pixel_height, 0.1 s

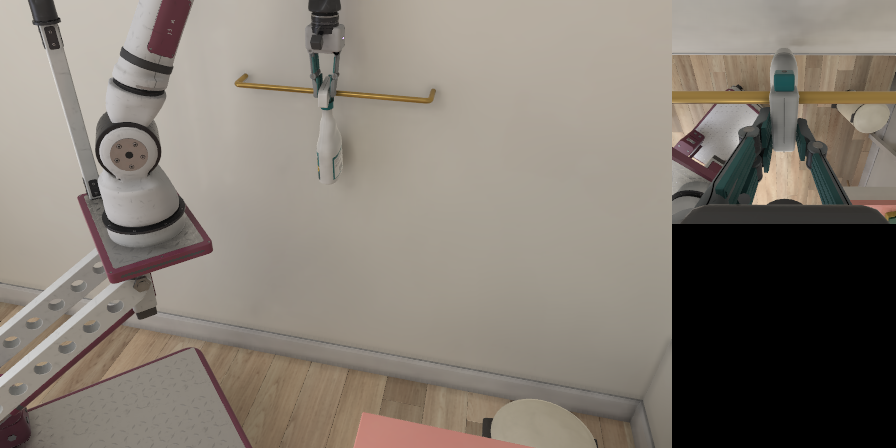R -27 462 1288, -1 100 -3, 97 0 -25, 24. Camera 783, 0 55 83, 100 0 0

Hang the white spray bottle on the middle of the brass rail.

R324087324500500500476
